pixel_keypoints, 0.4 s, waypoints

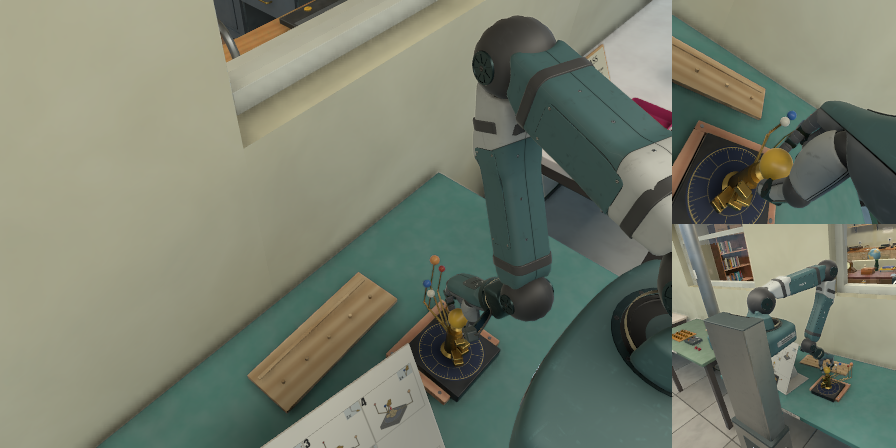R 235 177 1058, 3 67 74, -42 -66 62, 24, tips 17 19 124, 14 73 125, 7 44 71. Base. Camera 1062, -3 -67 -74

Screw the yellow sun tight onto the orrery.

R630581500626647502616625497t478507500i520494500m500500500 B500500500
